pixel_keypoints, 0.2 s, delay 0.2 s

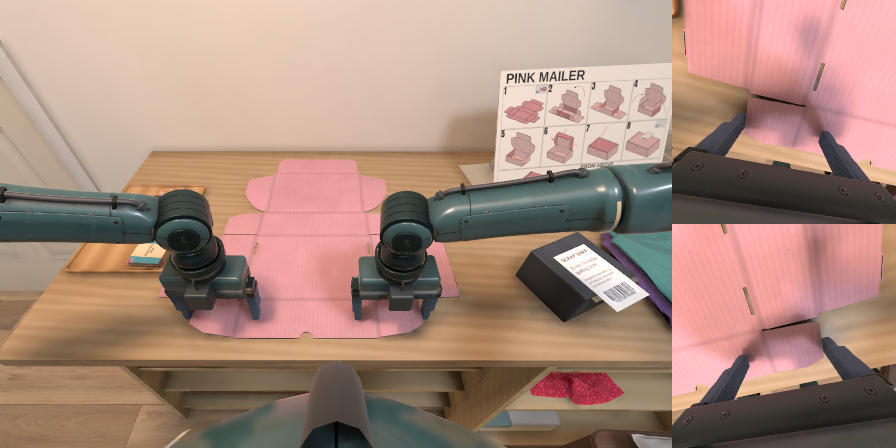R 93 146 531, 4 71 70, 100 -2 -3, 102. L -191 146 531, -3 72 70, 100 2 2, 102. Base. Head 0 45. Camera 502, 0 -71 -70

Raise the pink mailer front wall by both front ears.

R556540448509611452580613461 L368540448428611451357613462 B500500500
